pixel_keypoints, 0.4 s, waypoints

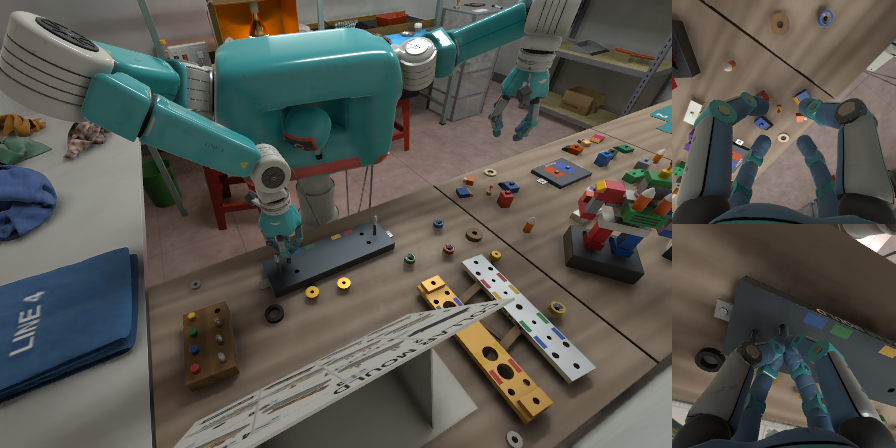R -110 58 691, 5 74 67, 99 -10 3, 0, tips 0 -6 124, 7 0 124, 0 6 124, -7 0 124. L 375 -205 670, 3 73 69, -96 22 -19, 40, tips 0 26 123, 27 0 123, 0 -27 123, -27 0 123. Base. Camera 576, -3 -73 -68

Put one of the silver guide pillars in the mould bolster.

R440478501445539502454538502t500509496i489500494m500489495r512500494 L692270499659361498682355498t500501501i500500500m500500500r500500500 B500500501
